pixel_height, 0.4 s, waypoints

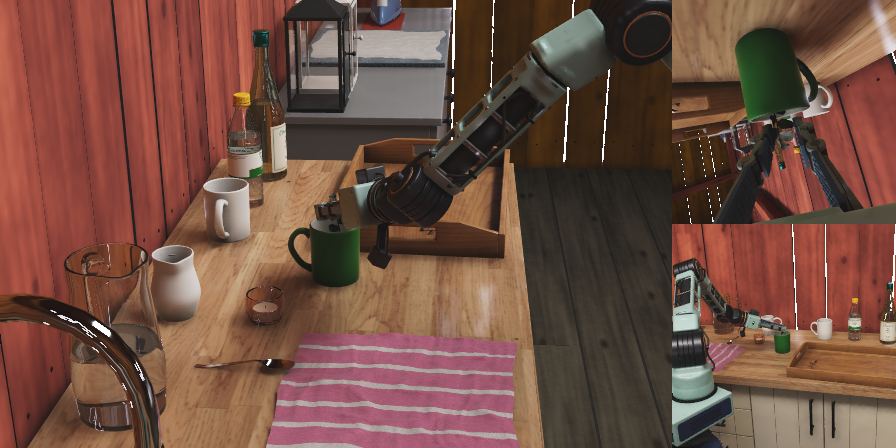R -15 610 1595, -41 38 83, -89 1 -45, 29. Camera 732, -1 37 93, 100 2 0

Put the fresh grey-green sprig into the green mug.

R334209120500500500518
